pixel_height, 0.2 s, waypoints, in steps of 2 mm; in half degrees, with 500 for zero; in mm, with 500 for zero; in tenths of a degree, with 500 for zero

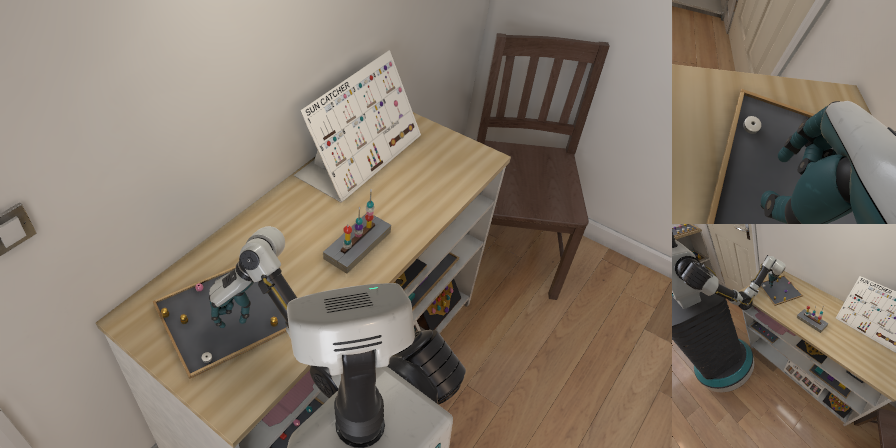R -242 1190 833, 4 99 -14, -97 0 -26, 19, tips 15 23 124, 15 70 126, 6 44 74, -10 40 66, -21 40 60. Base. Camera 2063, 0 72 70, 100 0 0

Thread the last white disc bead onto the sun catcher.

R215336430500489500499t500500500i500500500m500500500r500500500l500500500 B500500500
